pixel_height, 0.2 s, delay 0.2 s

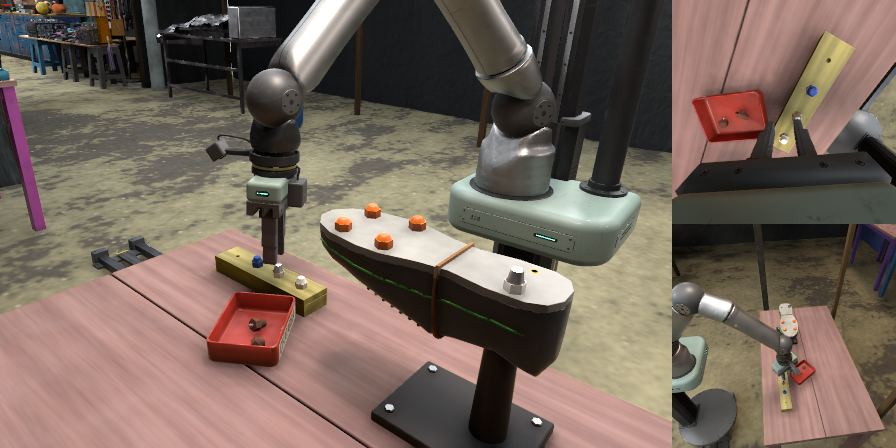R -88 347 695, -4 100 -5, 17 5 98, 27. Base. Camera 430, 1 40 92, 100 -2 0

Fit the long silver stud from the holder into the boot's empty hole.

R278250073505504496500 B500500500
